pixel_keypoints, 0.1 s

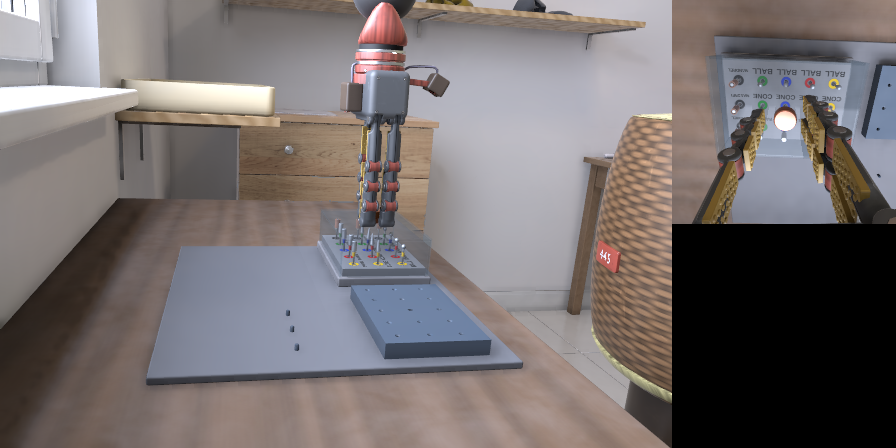R 48 -23 764, -4 97 25, 26 25 -93, 41. Camera 251, 6 -97 -24

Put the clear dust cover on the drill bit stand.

R540341500527467503543483497
